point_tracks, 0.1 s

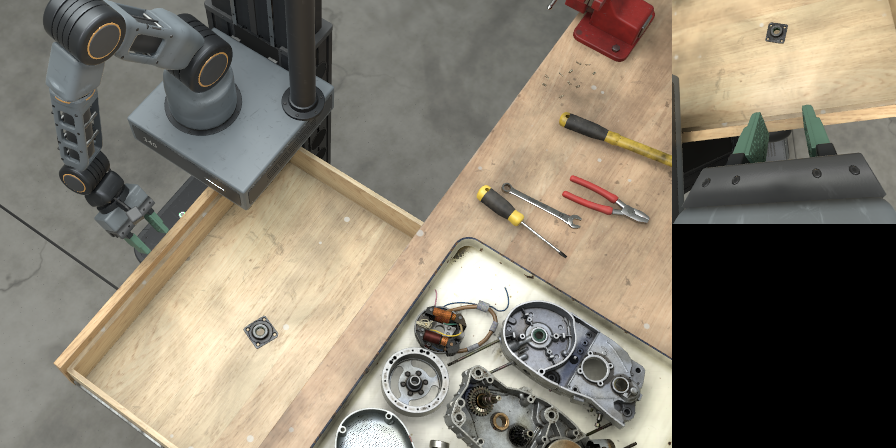R -362 26 1745, 55 67 50, -57 74 -37, 44. Camera 2466, 1 -44 -90
0: (108.3, 194.1, 1.685)
1: (160.1, 224.4, 1.757)
2: (139.1, 248.6, 1.734)

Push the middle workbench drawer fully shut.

0: (94.8, 178.8, 1.719)
1: (147.2, 209.1, 1.788)
2: (126.4, 232.7, 1.765)
